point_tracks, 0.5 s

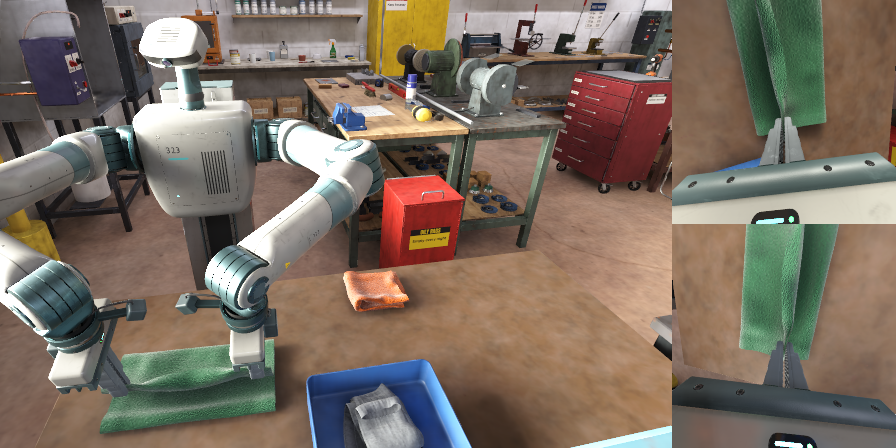R -374 281 686, -3 73 68, 14 68 -72, 4. L -144 263 722, -4 74 68, -15 -67 72, 4. Base. Camera 1499, 0 -87 -49
0: (91.8, 349.5, 0.605)
1: (120.5, 378.6, 0.695)
2: (117.0, 392.3, 0.677)
10: (248.9, 331.3, 0.640)
11: (256.0, 361.5, 0.730)
12: (256.0, 374.1, 0.713)
base: (0.000, 0.000, 0.000)

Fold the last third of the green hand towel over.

0: (92.8, 365.2, 0.604)
1: (121.3, 392.1, 0.694)
2: (118.5, 403.6, 0.680)
10: (250.2, 345.9, 0.639)
11: (257.1, 373.9, 0.730)
12: (257.2, 384.6, 0.716)
